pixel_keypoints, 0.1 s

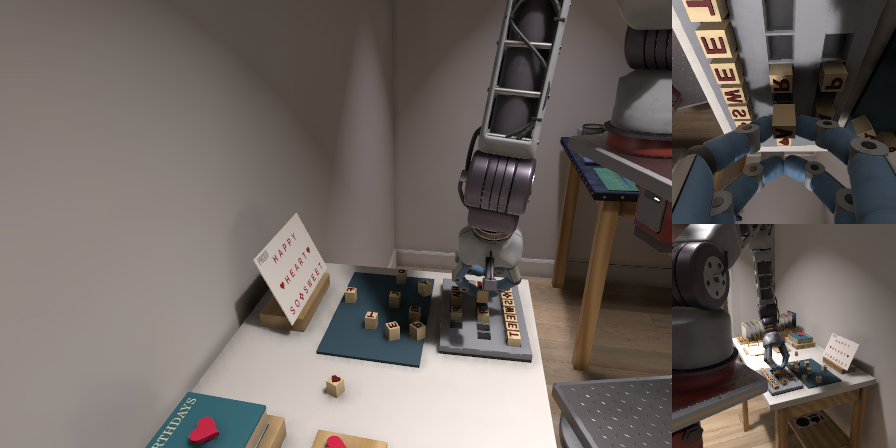R 251 95 801, 16 59 79, -97 -4 23, 13, tips 19 -14 146, 18 15 146, -18 6 144, -18 -7 144. Base. Camera 491, -6 -91 -40

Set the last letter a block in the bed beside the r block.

R652534505651591508639590504t500509497i501488495m500495498r500505497 B500500500
